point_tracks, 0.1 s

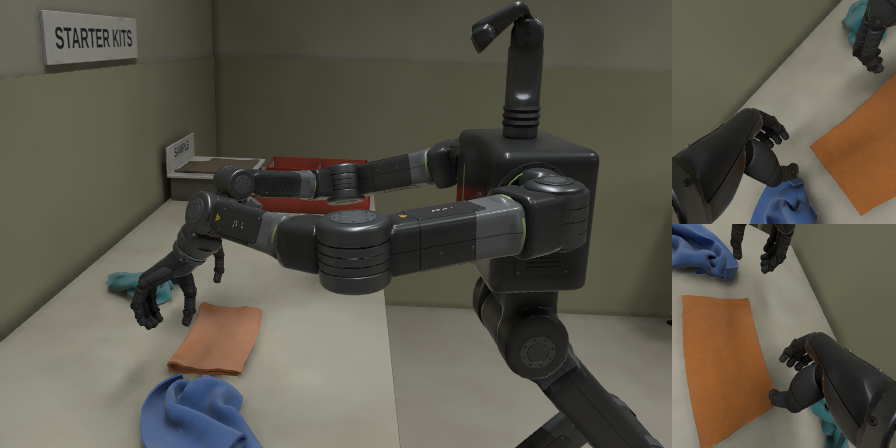R -281 123 1301, 3 94 34, -74 25 -63, 45, tips 15 17 124, 21 77 125, 4 77 125, -13 77 121, -28 79 109. L -292 166 1078, 3 96 28, 98 3 -20, 40, tips 15 -19 124, 21 -74 125, 4 -74 125, -13 -75 122, -27 -77 109. Base. Camera 602, 4 -96 -29
0: (197.3, 227.9, 1.261)
1: (216.4, 276.1, 1.321)
2: (189.6, 285.4, 1.280)
3: (0.015, 0.017, 0.124)
4: (0.021, 0.077, 0.125)
5: (0.004, 0.077, 0.125)
6: (-0.013, 0.077, 0.121)
7: (-0.028, 0.079, 0.109)
10: (162.8, 252.8, 1.045)
11: (185.9, 318.0, 1.072)
12: (154.5, 316.0, 1.084)
13: (0.015, -0.019, 0.124)
14: (0.021, -0.074, 0.125)
15: (0.004, -0.074, 0.125)
16: (-0.013, -0.075, 0.122)
17: (-0.027, -0.077, 0.109)
base: (0.000, 0.000, 0.000)

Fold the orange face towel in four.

0: (203.4, 228.6, 1.251)
1: (218.7, 277.4, 1.313)
2: (195.0, 287.3, 1.265)
4: (0.021, 0.077, 0.126)
7: (-0.027, 0.079, 0.109)
10: (167.9, 248.9, 1.023)
11: (189.3, 315.8, 1.052)
12: (157.4, 312.5, 1.064)
15: (0.004, -0.075, 0.126)
16: (-0.013, -0.074, 0.121)
17: (-0.028, -0.077, 0.109)
